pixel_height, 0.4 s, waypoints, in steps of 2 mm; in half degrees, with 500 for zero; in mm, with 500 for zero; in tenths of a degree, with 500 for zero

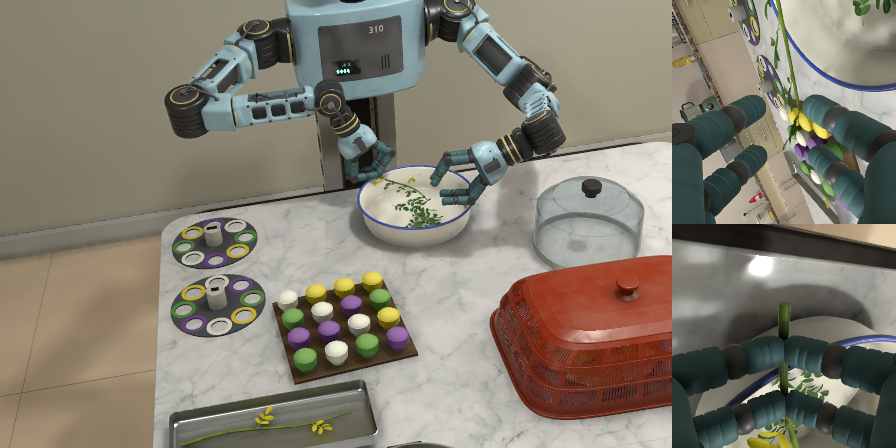R 10 971 1586, 42 91 -3, 86 -38 34, 0, tips 19 -6 109, 19 6 108, -19 7 109, -19 -6 109. L 133 878 1378, -89 44 -6, 44 86 -26, 21, tips 19 19 131, 19 -19 131, -19 -19 131, -19 25 131. Base. Camera 1786, -5 57 82, 100 9 0

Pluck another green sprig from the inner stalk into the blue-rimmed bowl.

R377176407500500500501t500507494i500490492m500491494r500509494 L429197444498502500501t500500500i500500500m500500500r500494500 B500500500
